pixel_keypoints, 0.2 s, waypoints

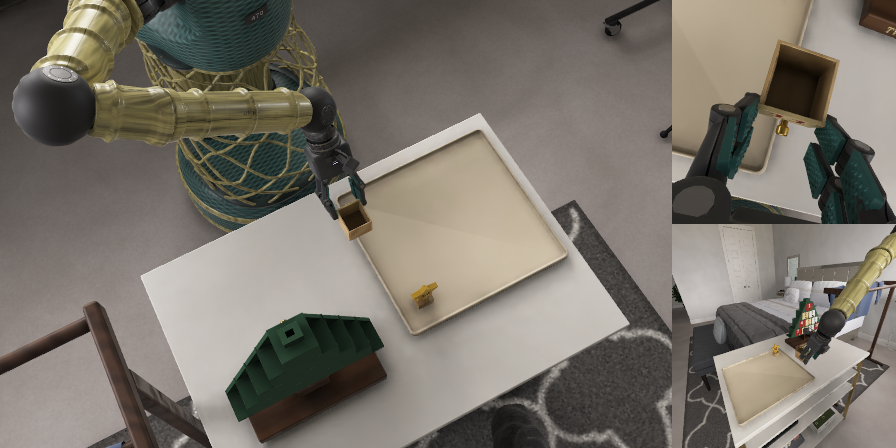R 17 -49 1541, 26 71 65, -89 44 -14, 53. Base. Camera 1491, -6 -41 -91

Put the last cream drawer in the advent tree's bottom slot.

R477429494506484493477506494 B500500500
